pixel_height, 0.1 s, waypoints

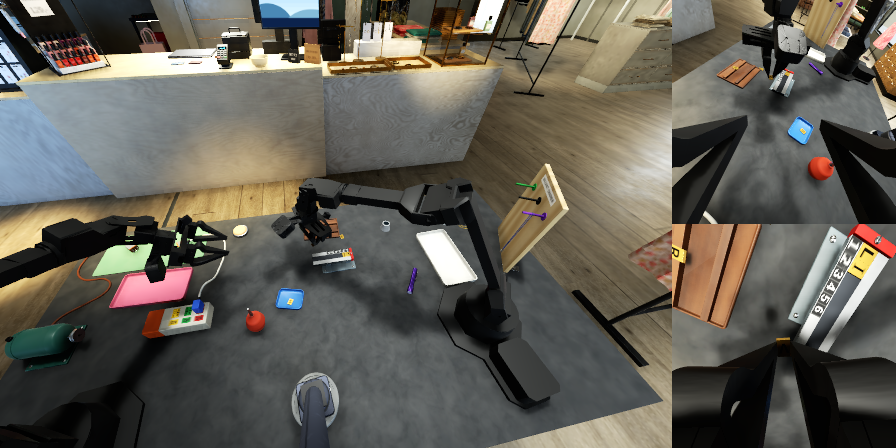R -70 593 473, -1 100 -5, 61 -4 -79, 11. L -280 471 365, 81 54 23, 41 -24 -88, 66. Camera 668, 0 73 68, 100 0 0

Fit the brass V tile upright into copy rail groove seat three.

R307252071498412506497 L221245197500500500500
